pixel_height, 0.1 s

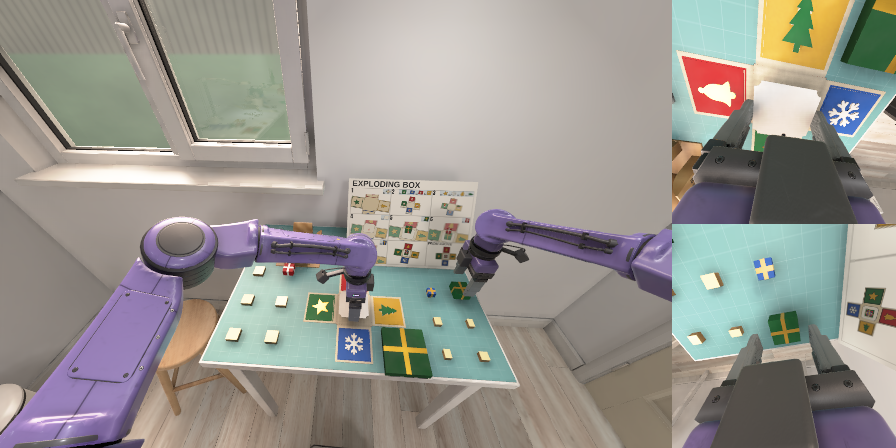R 377 549 401, 0 100 -1, 6 1 100, 68. L 51 587 355, -1 100 0, -6 -1 -100, 84. Base. Camera 625, 0 64 77, 100 0 0

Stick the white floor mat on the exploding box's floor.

R463280075500500500500 L353303028501500499497 B500500500
